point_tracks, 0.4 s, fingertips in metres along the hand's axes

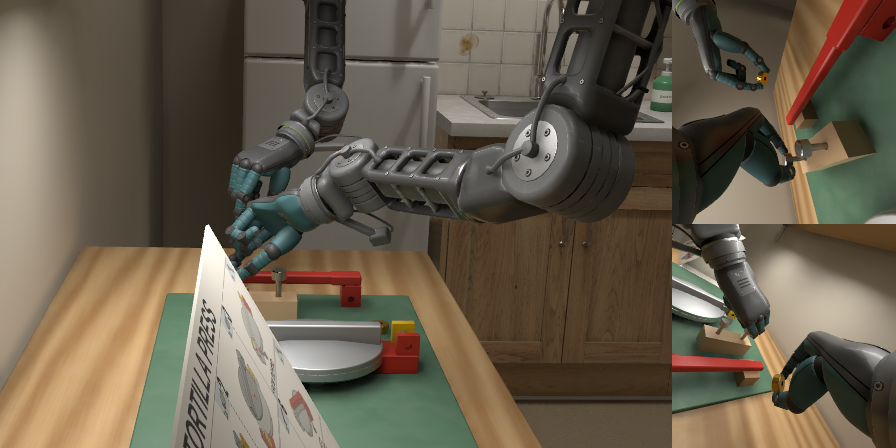R -131 -6 1519, -33 94 2, -56 -18 -81, 11, tips 15 28 124, 16 62 125, 7 45 63, -10 43 56. L -133 62 1367, -68 71 -14, 44 25 -86, 9, tips 15 -30 124, 16 -64 125, 7 -44 74, -10 -40 66. Base. Camera 496, 4 -97 -25
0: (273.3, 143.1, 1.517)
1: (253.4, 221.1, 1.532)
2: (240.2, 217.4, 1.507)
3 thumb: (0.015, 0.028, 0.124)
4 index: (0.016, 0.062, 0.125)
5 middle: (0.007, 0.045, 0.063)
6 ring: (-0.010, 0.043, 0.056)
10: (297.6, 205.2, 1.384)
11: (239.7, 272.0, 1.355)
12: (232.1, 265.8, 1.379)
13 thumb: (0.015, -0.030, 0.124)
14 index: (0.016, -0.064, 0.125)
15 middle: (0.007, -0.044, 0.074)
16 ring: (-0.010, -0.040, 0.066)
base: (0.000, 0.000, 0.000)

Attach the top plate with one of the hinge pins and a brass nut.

0: (273.3, 143.0, 1.517)
1: (251.1, 220.3, 1.527)
2: (242.5, 217.9, 1.511)
3 thumb: (0.016, 0.035, 0.122)
4 index: (0.017, 0.056, 0.123)
10: (297.6, 205.1, 1.384)
11: (238.5, 271.0, 1.359)
12: (233.2, 266.7, 1.376)
13 thumb: (0.016, -0.042, 0.121)
14 index: (0.017, -0.054, 0.122)
15 middle: (0.007, -0.044, 0.071)
16 ring: (-0.010, -0.040, 0.063)
